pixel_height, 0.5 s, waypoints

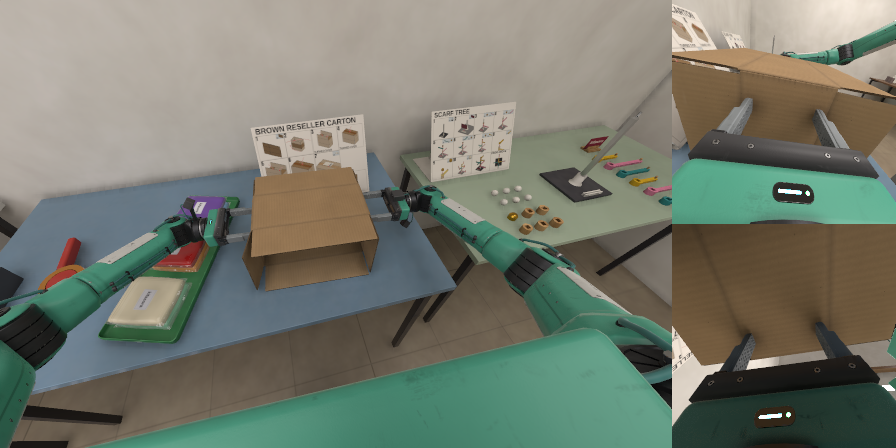R 99 555 557, -98 -1 -18, 18 0 -98, 90. L -257 558 492, 98 0 18, 18 0 -98, 90. Base. Head -11 49. Camera 699, 0 75 66, 100 0 0

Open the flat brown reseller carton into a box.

R363200168490500498500 L251214171490500497500 B500500499 E501499
